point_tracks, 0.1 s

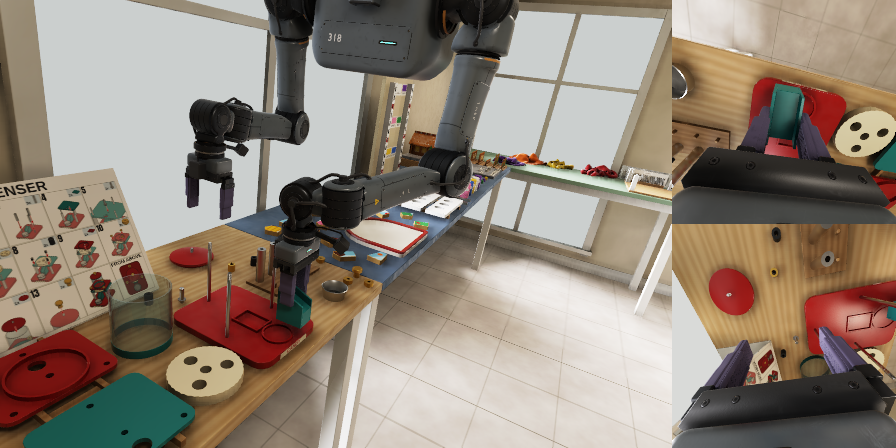R -298 -38 988, -12 93 35, 86 28 -43, 94. L -87 144 867, -11 93 36, -45 27 -85, 39. Base. Camera 550, 12 -93 -35
0: (208.9, 156.1, 0.946)
1: (190.5, 200.4, 1.013)
2: (226.0, 213.1, 0.964)
10: (297.5, 239.8, 0.824)
11: (284.7, 299.3, 0.842)
12: (300.2, 287.4, 0.892)
base: (0.000, 0.000, 0.000)

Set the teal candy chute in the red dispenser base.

0: (208.8, 156.1, 0.947)
1: (190.4, 200.4, 1.013)
2: (226.0, 213.0, 0.964)
10: (273.4, 237.8, 0.826)
11: (262.0, 295.9, 0.848)
12: (276.3, 286.8, 0.889)
